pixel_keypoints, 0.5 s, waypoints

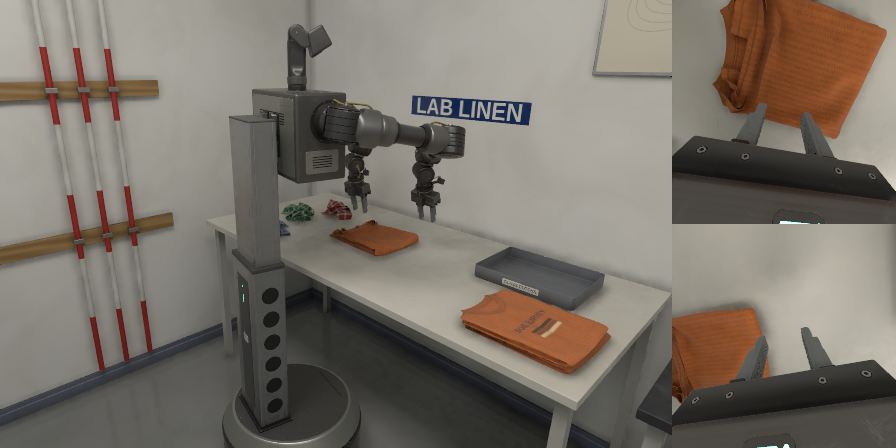R 373 -29 1887, 18 82 54, 69 28 -66, 47. L 104 -67 1992, 15 88 46, 68 25 -69, 48. Base. Camera 736, 1 -95 -32

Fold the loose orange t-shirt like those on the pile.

R580459540577491540592498536 L532461456544504455529497461 B500500500
